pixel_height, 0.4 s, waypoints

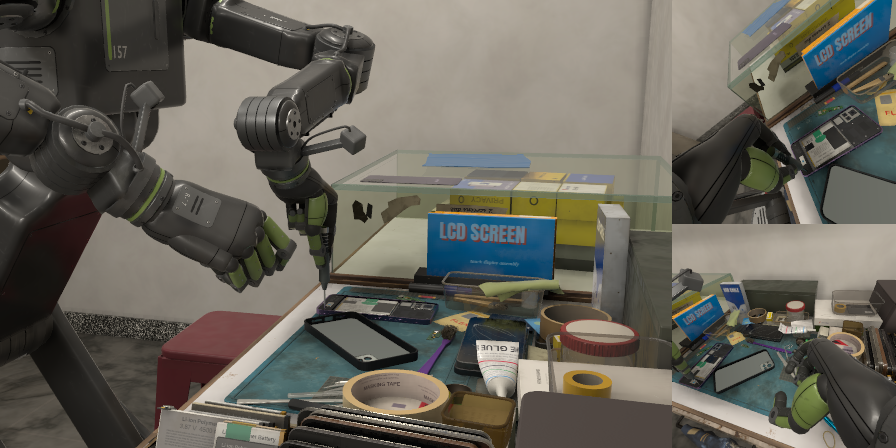R -93 213 773, 20 76 61, 95 0 -30, 16, tips 17 25 107, 17 69 108, 6 44 74, -10 40 66, -21 39 59. L -21 262 1013, 7 100 -1, -32 2 -95, 2, tips 17 -34 124, 16 -56 126, 6 -45 62, -10 -44 56, -20 -38 54. Base. Camera 349, 0 21 98, 100 1 0

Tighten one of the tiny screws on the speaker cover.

R250268135500500500501t500499500i500501500m500500499l500500500 L322256086500527500498t501482494i504519492m500500500r500500500l501500500 B500500500
